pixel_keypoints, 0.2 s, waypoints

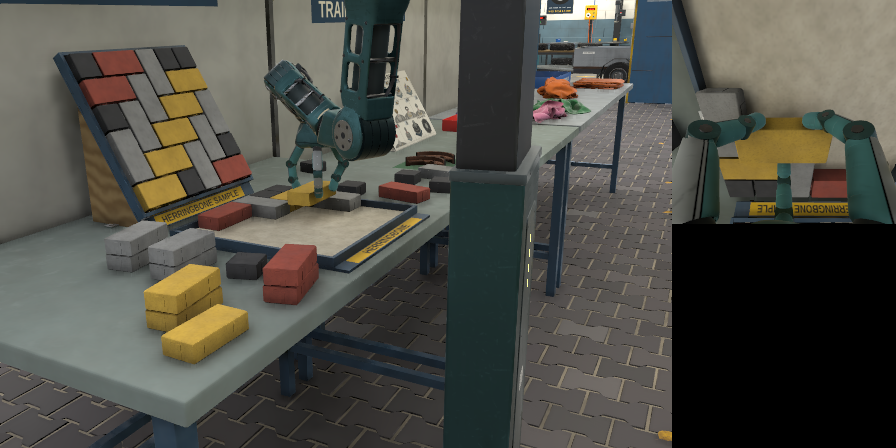R -37 -77 1413, 3 96 29, -86 17 -48, 63, tips 0 -33 150, 29 17 150, -45 26 152. Base. Camera 414, -2 -96 -29

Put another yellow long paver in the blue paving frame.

R483384504496462503469468507t499512496i474495490m540478485 B500500500
